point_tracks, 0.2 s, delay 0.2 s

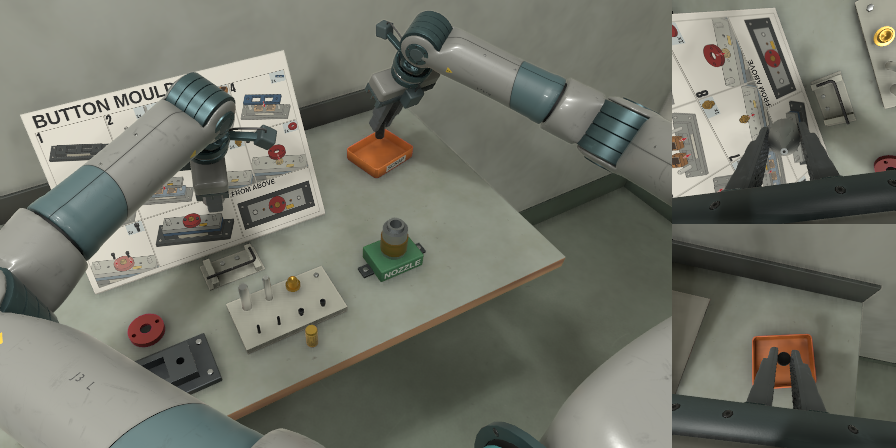R 94 -214 1116, -21 35 91, 86 -38 34, 18. L -208 -54 907, -15 35 93, 18 93 -32, 41. Base. Camera 761, -1 -69 -72
0: (398.4, 87.5, 1.007)
1: (372.2, 123.5, 1.110)
2: (387.4, 117.8, 1.123)
10: (207.2, 158.9, 0.796)
11: (214.5, 207.9, 0.897)
12: (210.5, 175.1, 0.917)
base: (0.000, 0.000, 0.000)

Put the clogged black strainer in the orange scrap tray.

0: (398.3, 91.7, 1.013)
1: (373.6, 126.4, 1.117)
2: (385.7, 121.9, 1.128)
10: (207.2, 158.6, 0.795)
11: (213.1, 196.7, 0.903)
12: (211.7, 185.6, 0.909)
